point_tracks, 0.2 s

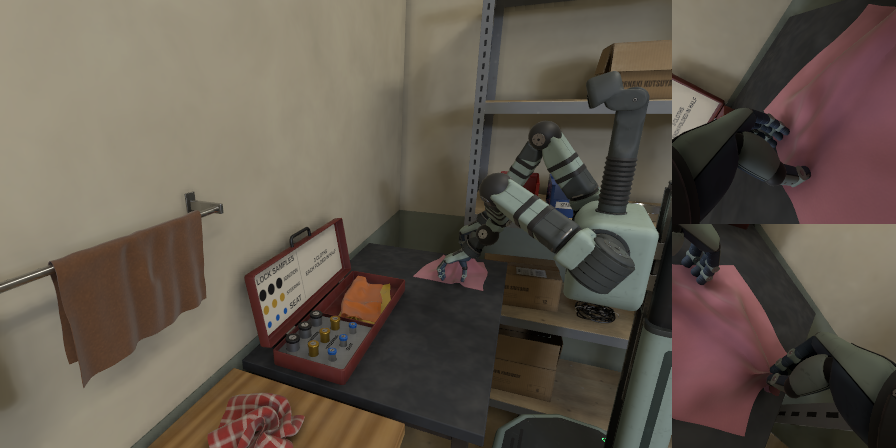R 498 96 1507, 1 95 30, -91 -12 41, 0, tips 13 28 104, 17 41 105, 4 40 105, -11 38 102. L 406 186 1378, 0 95 30, 90 13 -41, 51, tips 12 -6 104, 18 -69 105, 3 -72 105, -11 -69 102. Base. Camera 616, -2 -95 -30
0: (468.7, 218.0, 1.470)
1: (468.4, 248.5, 1.503)
2: (462.9, 247.7, 1.511)
3: (0.013, 0.028, 0.104)
4: (0.017, 0.041, 0.105)
5: (0.004, 0.040, 0.105)
6: (-0.011, 0.038, 0.102)
10: (454.6, 244.2, 1.342)
11: (462.2, 278.3, 1.363)
12: (441.3, 274.6, 1.392)
13: (0.012, -0.006, 0.104)
14: (0.018, -0.069, 0.105)
15: (0.003, -0.072, 0.105)
16: (-0.011, -0.069, 0.102)
base: (0.000, 0.000, 0.000)

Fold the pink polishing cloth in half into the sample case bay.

3: (0.015, 0.051, 0.095)
4: (0.016, 0.027, 0.098)
5: (0.004, 0.034, 0.102)
6: (-0.011, 0.039, 0.102)
10: (454.8, 244.7, 1.342)
11: (459.6, 278.3, 1.367)
12: (444.1, 275.6, 1.389)
13: (0.013, -0.012, 0.104)
14: (0.018, -0.064, 0.105)
15: (0.003, -0.068, 0.105)
16: (-0.011, -0.064, 0.102)
